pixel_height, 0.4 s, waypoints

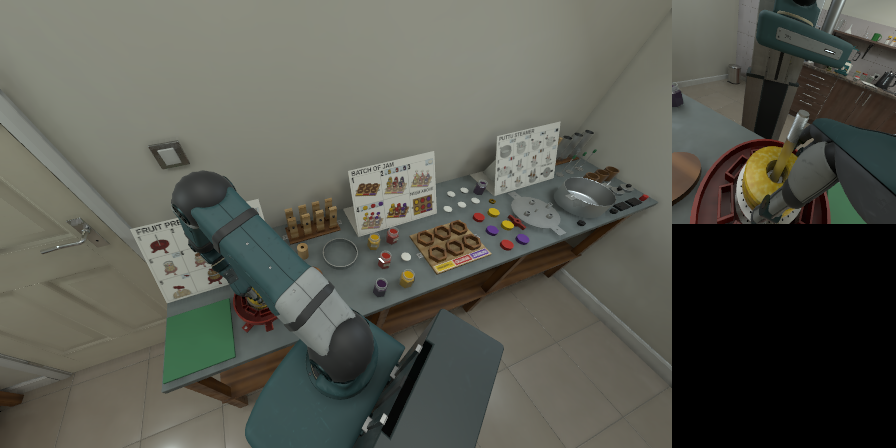R -255 771 384, 37 92 16, 40 0 -92, 56, tips 15 -3 125, 15 91 126, 6 45 63. Base. Head -53 49. Camera 903, 0 75 66, 100 0 0

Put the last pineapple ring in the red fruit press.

R258289132500500500502t500498500i500502500m500500500 B500500500 E500500
